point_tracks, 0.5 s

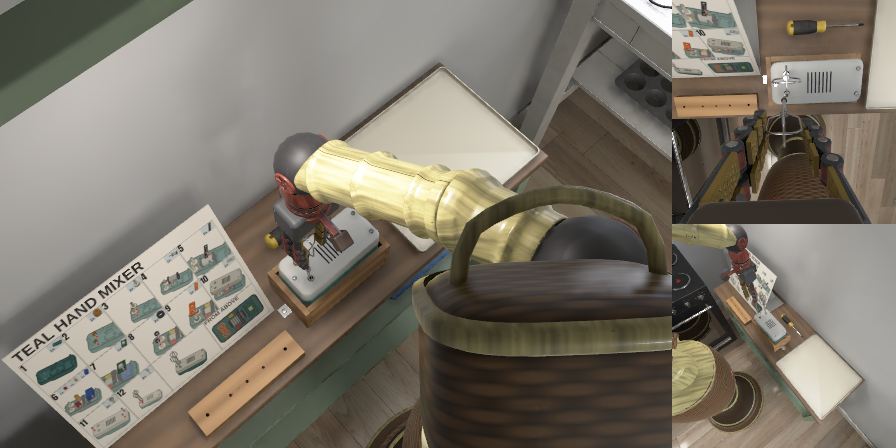R -44 35 1214, -1 41 91, 74 -61 28, 38. Base. Camera 1439, -1 -41 -91
0: (306.5, 213.6, 1.105)
1: (294.8, 255.0, 1.206)
2: (321.2, 233.5, 1.222)
base: (0.000, 0.000, 0.000)

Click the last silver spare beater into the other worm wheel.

0: (308.2, 215.7, 1.120)
1: (299.5, 253.7, 1.223)
2: (320.2, 236.7, 1.236)
